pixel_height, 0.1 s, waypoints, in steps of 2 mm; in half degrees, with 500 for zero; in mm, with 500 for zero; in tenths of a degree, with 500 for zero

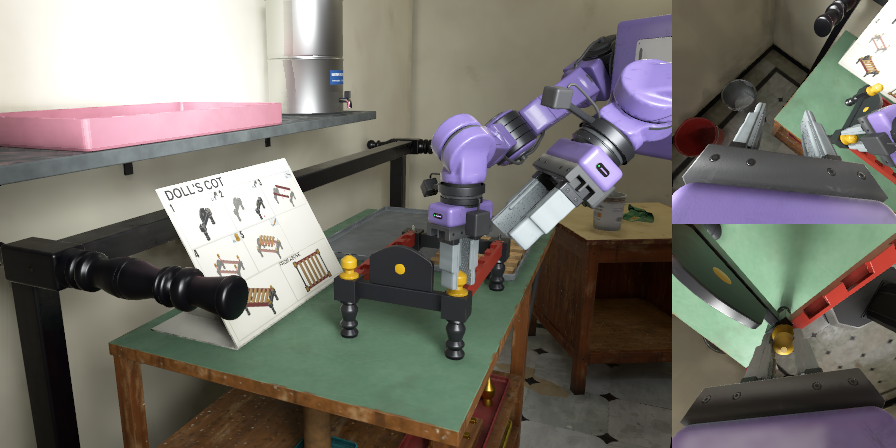R 189 309 864, 0 100 0, 82 0 57, 28. L 211 177 669, -70 71 -4, -5 0 100, 50. Base. Camera 1204, 0 25 97, 100 1 0

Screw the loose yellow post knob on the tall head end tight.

R457277447500566500473 L513227514500500500500 B500500500
